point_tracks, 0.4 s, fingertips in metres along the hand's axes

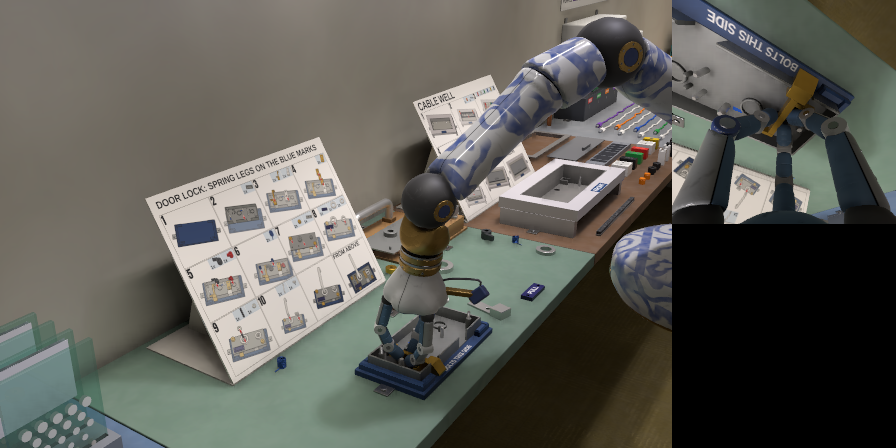R 107 192 1087, -7 89 45, -59 32 -74, 11, tips 0 -17 146, 11 6 146, -10 6 146. Base. Camera 1426, -2 -93 -36
0: (415.9, 282.9, 1.032)
1: (411.5, 346.4, 1.098)
2: (400.5, 355.9, 1.075)
3 thumb: (0.000, -0.017, 0.146)
4 index: (0.011, 0.006, 0.146)
5 middle: (-0.010, 0.006, 0.146)
base: (0.000, 0.000, 0.000)

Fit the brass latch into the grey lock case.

0: (430.5, 247.6, 1.039)
1: (431.4, 308.7, 1.117)
2: (411.0, 327.4, 1.067)
3 thumb: (0.000, -0.029, 0.146)
4 index: (0.025, 0.015, 0.146)
5 middle: (-0.028, 0.016, 0.147)
